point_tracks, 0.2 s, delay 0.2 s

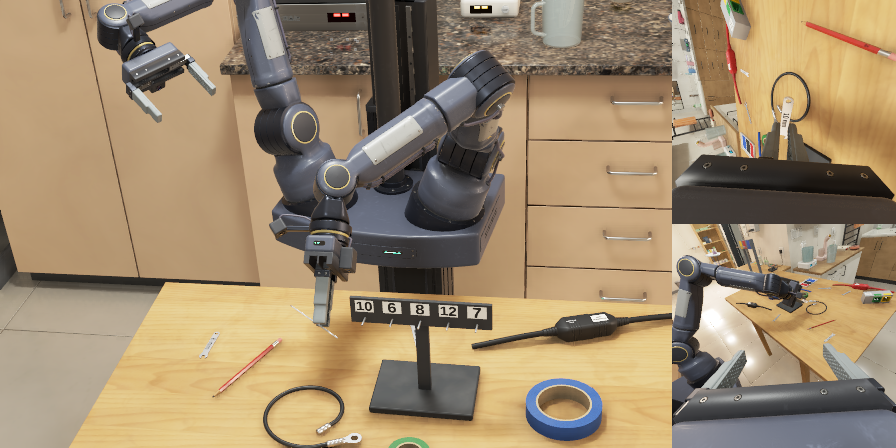R -280 -226 1933, 64 68 -36, -75 46 -46, 110. L -23 148 1657, -9 96 -28, 23 29 93, 11. Base. Camera 1956, -8 -85 -51
0: (145.0, 59.5, 1.977)
1: (211.1, 85.8, 1.963)
2: (153.0, 114.8, 1.903)
10: (327.9, 243.7, 1.691)
11: (323.1, 318.9, 1.672)
12: (318.3, 314.8, 1.643)
base: (0.000, 0.000, 0.000)

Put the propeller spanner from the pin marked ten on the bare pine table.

0: (145.1, 59.4, 1.977)
1: (211.2, 85.9, 1.963)
2: (153.0, 114.7, 1.903)
10: (324.5, 235.8, 1.713)
11: (326.0, 310.1, 1.698)
12: (312.8, 307.9, 1.680)
